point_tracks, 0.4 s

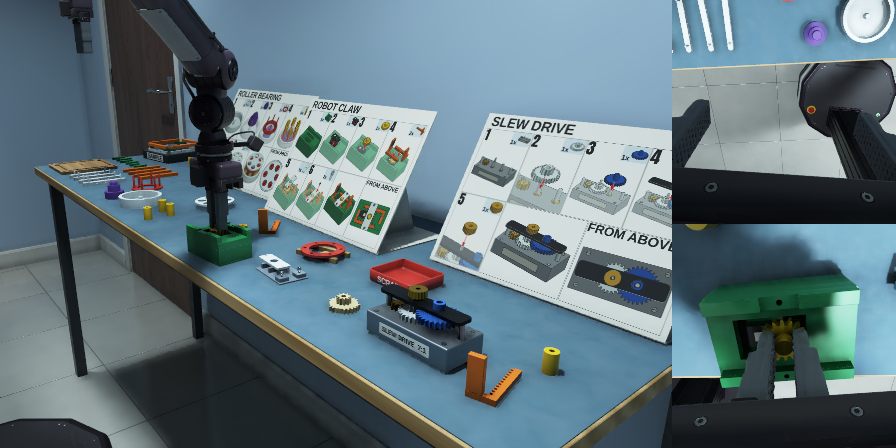R -224 -3 1096, 0 96 28, 69 21 -70, 13. L -648 -452 1482, 0 96 28, 51 25 -82, 110. Base. Camera 375, 0 -96 -29
0: (213.9, 159.1, 1.062)
1: (212.8, 219.9, 1.107)
2: (222.1, 223.4, 1.085)
10: (77.4, -2.3, 1.448)
11: (87.1, 47.4, 1.428)
12: (79.5, 47.7, 1.535)
base: (0.000, 0.000, 0.000)

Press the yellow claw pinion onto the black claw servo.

0: (213.7, 162.5, 1.064)
1: (214.3, 223.6, 1.105)
2: (220.1, 225.9, 1.090)
10: (77.3, -2.3, 1.448)
11: (87.0, 47.4, 1.428)
12: (79.4, 47.7, 1.535)
